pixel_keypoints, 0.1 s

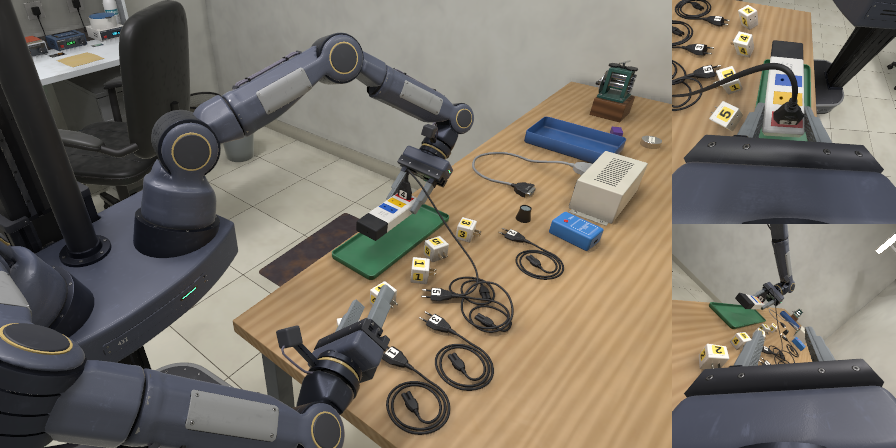R 52 118 749, 39 -60 70, 59 -42 -69, 60. L 150 -48 1107, -52 85 -7, -74 -41 52, 54. Camera 701, -1 -81 -58

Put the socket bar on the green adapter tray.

R503710500517627500551602500 L591419527554477525576493528
